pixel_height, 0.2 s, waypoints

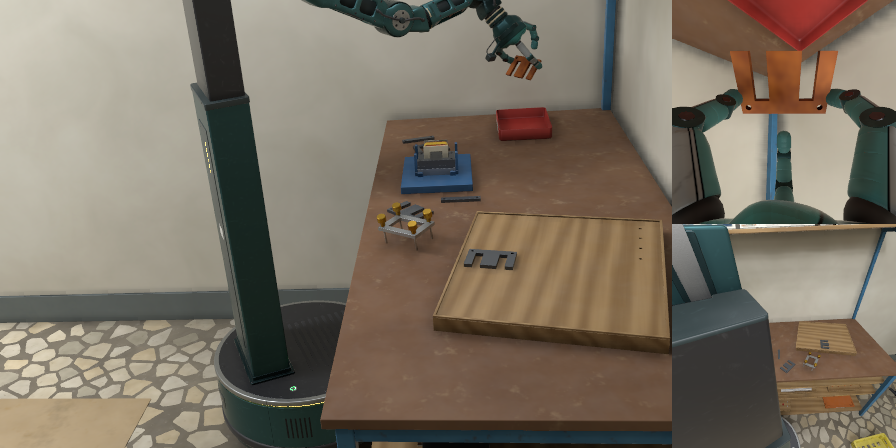R 505 545 2223, 61 70 38, -17 -36 92, 80, tips 0 -61 152, 53 31 152, -20 11 148. Base. Camera 774, -4 42 91, 99 10 0

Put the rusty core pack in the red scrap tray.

R529069179499500499483t500528497i461481492m503498498 B500500501
